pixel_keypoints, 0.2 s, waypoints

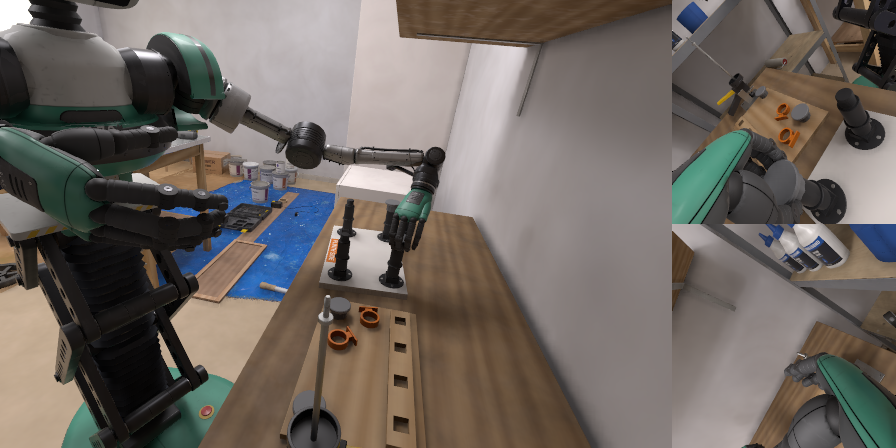R -144 -54 308, 72 -21 67, 59 68 -42, 96, tips 15 -12 123, 21 106 124, 4 106 125, -13 107 122, -28 104 102. L 163 46 808, -9 91 41, 52 -31 79, 32, tips 16 -24 124, 22 -71 125, 4 -70 125, -13 -67 122, -28 -69 110. Base. Camera 503, 9 -90 -42

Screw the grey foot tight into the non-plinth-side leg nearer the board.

R183438502 L571461502564523496559531511t501486497i499509499m500505499r500500500l500500500 B500500500
